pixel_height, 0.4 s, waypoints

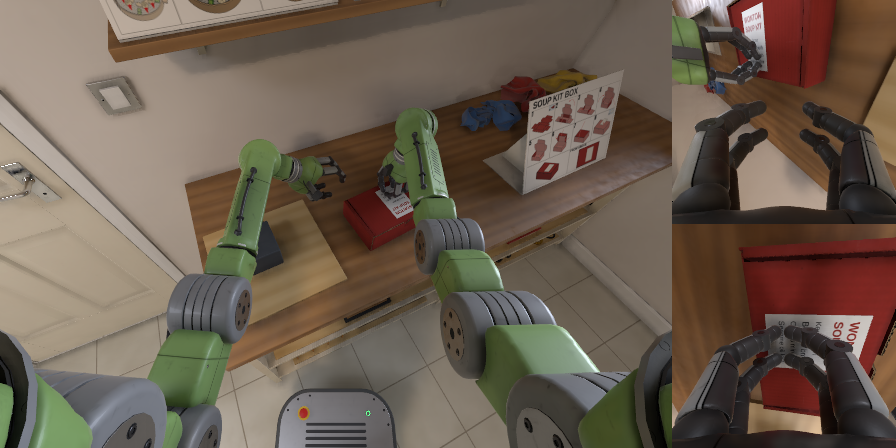R 167 664 593, -7 99 13, 51 14 -85, 2, tips 18 -10 147, 18 8 145, -18 7 145, -18 -10 146. L -13 593 555, 58 70 41, -64 71 -31, 39, tips 19 28 147, 18 -28 147, -18 -27 147, -18 28 147. Base. Head 0 55. Camera 753, 0 82 57, 100 0 0

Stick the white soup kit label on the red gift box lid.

R389190082499500500505t500500500i500504503m500505503r500500500 L330181159500500500499i500500500m500499500r500500500 B500500500
